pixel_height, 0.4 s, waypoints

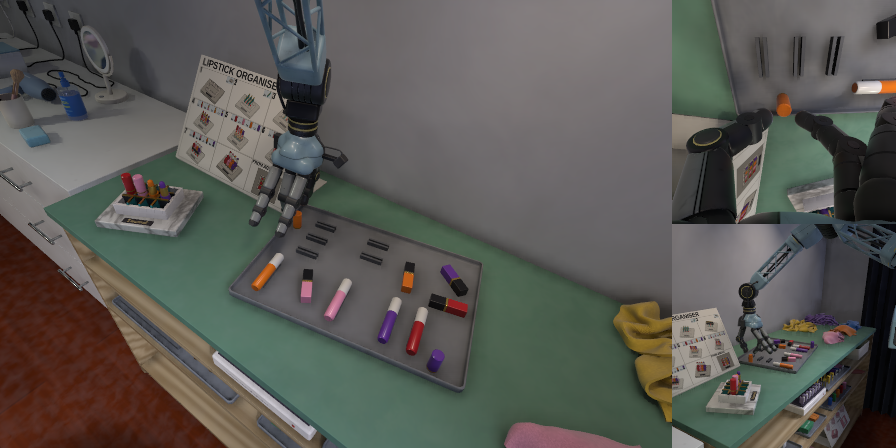R -50 505 660, -4 100 -5, -45 -6 -89, 27, tips 0 -26 176, 30 117 164, 0 24 178, -30 122 159. Camera 581, 5 65 76, 100 -8 0

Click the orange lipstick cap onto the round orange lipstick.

R297209056500500500500t500500500i500506495m500500500r500503497
